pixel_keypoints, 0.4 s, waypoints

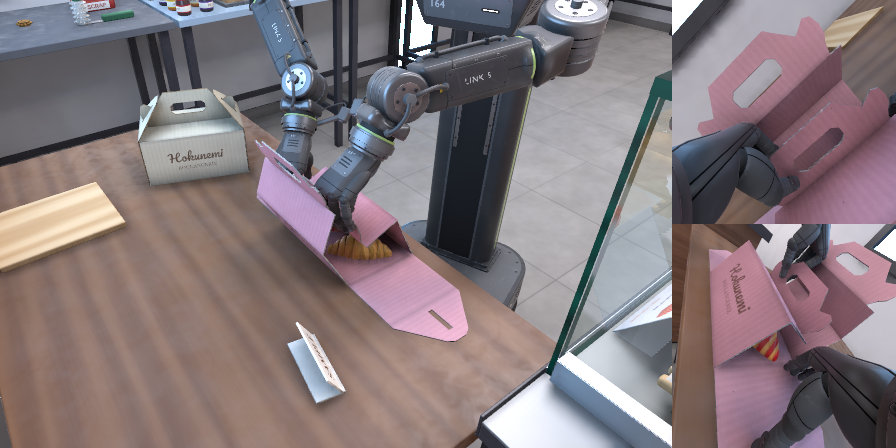R -67 -52 954, 0 82 57, -24 55 -80, 81, tips 13 -11 102, 18 88 105, 3 90 105, -11 90 102, -24 87 86. L 3 -5 763, 4 79 61, 82 -38 44, 0, tips 14 -26 103, 17 -36 103, 3 -36 104, -10 -38 102, -22 -40 92. Base. Camera 539, -1 -80 -60

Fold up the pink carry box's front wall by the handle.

R460376506470444502456482510t499505501i500501499m500496501r500500500l500501500 L541317502531433487520437483t503482494i498513493m501505497r500500500l499501500 B500500500
